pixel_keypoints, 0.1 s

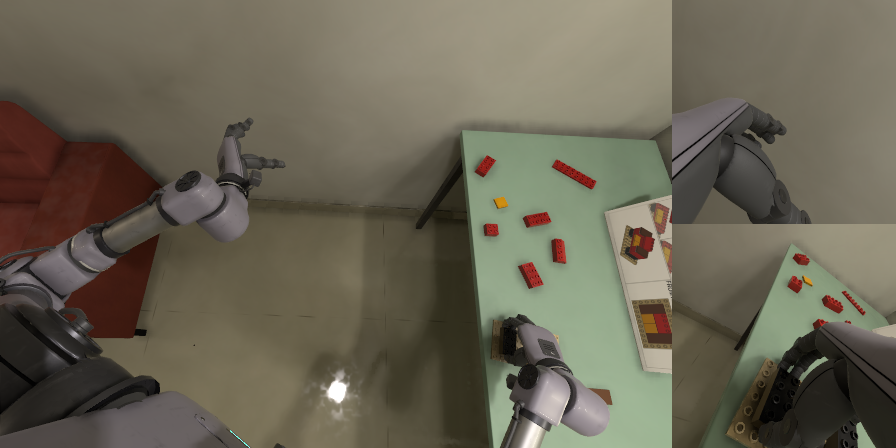R 420 285 754, -1 37 93, 25 -90 36, 57, tips 14 11 124, 24 83 125, 5 83 124, -12 43 56, -28 40 50. L -163 -178 698, 51 -41 76, 65 76 -3, 96, tips 15 12 123, 26 -106 124, 5 -106 125, -16 -106 122, -40 -102 103. Base. Camera 833, 0 -36 -93

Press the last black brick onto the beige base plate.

R695675521665696520667658514t504543488i498478496m500480495r500500500l500500500 L384400499442410500409352500t500500500i500500500m500500500l500500500
